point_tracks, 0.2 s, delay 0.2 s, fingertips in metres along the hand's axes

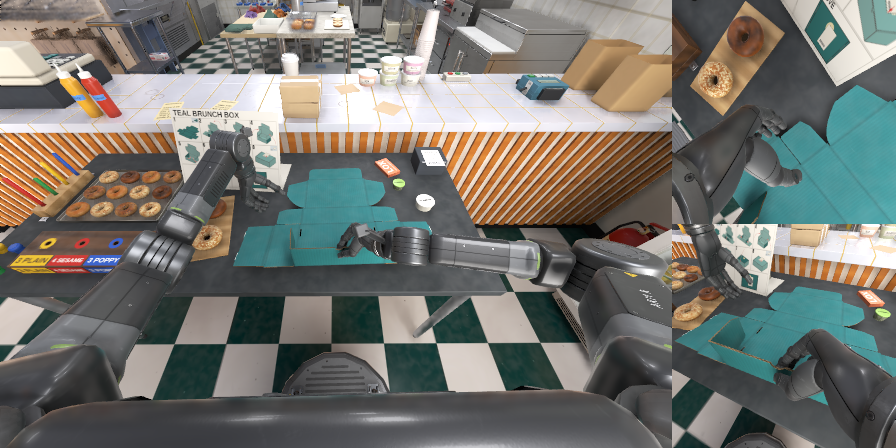R 14 75 617, -57 59 58, -9 -74 66, 0, tips 17 36 122, 21 48 124, 7 48 124, -13 48 121, -27 49 109. L -208 -87 739, 66 42 63, 75 -34 -57, 70, tips 15 -4 124, 21 -89 125, 4 -89 125, -12 -90 122, -27 -91 109. Base. Head -1 51. Camera 655, 0 -62 -78
0: (368.4, 225.0, 0.547)
1: (340.3, 253.3, 0.610)
2: (339.6, 247.3, 0.623)
3 thumb: (0.017, 0.036, 0.122)
4 index: (0.021, 0.048, 0.124)
5 middle: (0.007, 0.048, 0.124)
6 ring: (-0.013, 0.048, 0.121)
7 little: (-0.027, 0.049, 0.109)
10: (238.1, 176.7, 0.664)
11: (280.3, 191.0, 0.713)
12: (264.0, 202.0, 0.764)
13 thumb: (0.015, -0.004, 0.124)
14 index: (0.021, -0.089, 0.125)
15 middle: (0.004, -0.089, 0.125)
16 ring: (-0.012, -0.090, 0.122)
17 little: (-0.027, -0.091, 0.109)
base: (0.000, 0.000, 0.000)
head: (-0.021, 0.893)

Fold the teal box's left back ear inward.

0: (369.3, 220.5, 0.532)
1: (340.5, 250.2, 0.594)
2: (339.7, 244.1, 0.608)
3 thumb: (0.020, 0.069, 0.105)
4 index: (0.019, 0.030, 0.114)
5 middle: (0.005, 0.040, 0.119)
6 ring: (-0.012, 0.043, 0.119)
10: (239.9, 174.0, 0.691)
11: (280.7, 186.4, 0.744)
12: (264.7, 199.6, 0.789)
13 thumb: (0.015, -0.005, 0.124)
head: (-0.019, 0.893)
